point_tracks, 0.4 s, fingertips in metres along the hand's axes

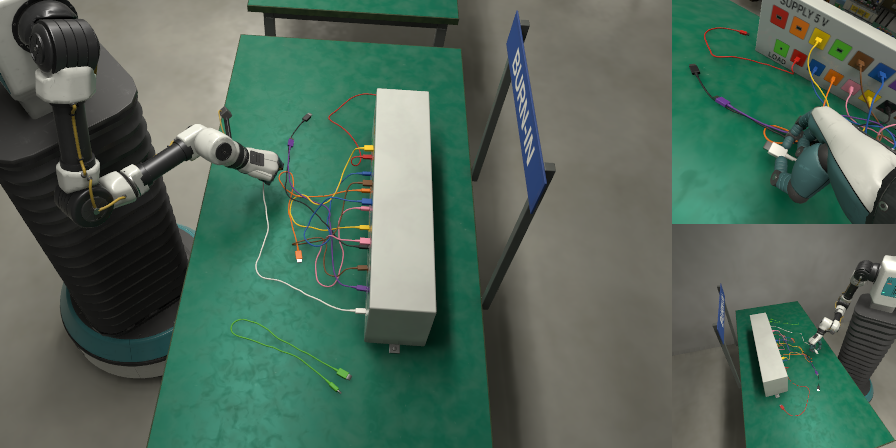R -187 -136 1669, -5 31 95, 100 -2 6, 4, tips 18 32 107, 18 58 109, 6 44 64, -10 41 57, -21 41 52. Base. Camera 1344, 3 -57 -82
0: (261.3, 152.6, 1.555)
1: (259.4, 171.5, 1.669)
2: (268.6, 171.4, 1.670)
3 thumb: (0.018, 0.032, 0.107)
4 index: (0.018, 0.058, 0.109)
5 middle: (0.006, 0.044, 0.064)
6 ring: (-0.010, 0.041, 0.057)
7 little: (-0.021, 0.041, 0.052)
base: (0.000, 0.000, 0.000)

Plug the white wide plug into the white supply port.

0: (269.5, 163.4, 1.502)
1: (272.0, 181.8, 1.617)
2: (279.5, 183.5, 1.615)
3 thumb: (0.017, 0.038, 0.103)
4 index: (0.021, 0.045, 0.101)
5 middle: (0.006, 0.045, 0.063)
7 little: (-0.021, 0.041, 0.051)
